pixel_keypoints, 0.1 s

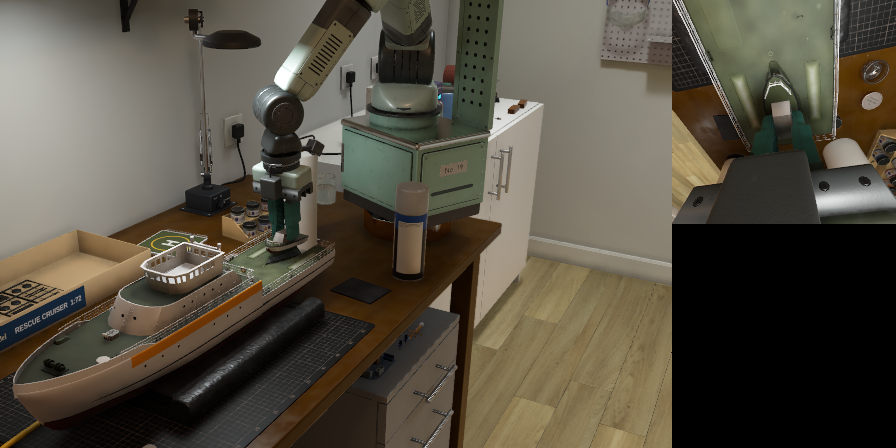R -90 11 1400, 3 90 43, -87 -19 46, 20. Camera 641, 2 -93 -36

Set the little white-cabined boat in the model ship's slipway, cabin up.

R445419502457516502441509501
